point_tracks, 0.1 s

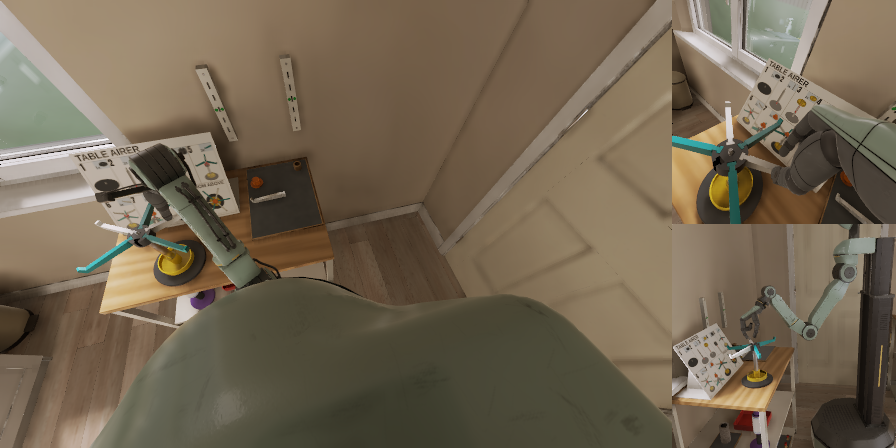R -475 -38 654, -24 65 72, -56 -70 45, 9, tips 20 36 148, 21 76 150, 8 52 88, -14 49 79. Base. Camera 772, 0 -52 -86
0: (150.5, 175.0, 0.568)
1: (165.6, 213.0, 0.648)
2: (163.2, 206.0, 0.661)
3: (0.020, 0.036, 0.148)
4: (0.021, 0.076, 0.150)
5: (0.008, 0.052, 0.088)
6: (-0.014, 0.049, 0.079)
base: (0.000, 0.000, 0.000)

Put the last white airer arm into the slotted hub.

0: (151.9, 168.2, 0.560)
1: (167.2, 207.4, 0.640)
2: (164.8, 200.4, 0.653)
4: (0.021, 0.077, 0.150)
5: (0.008, 0.052, 0.090)
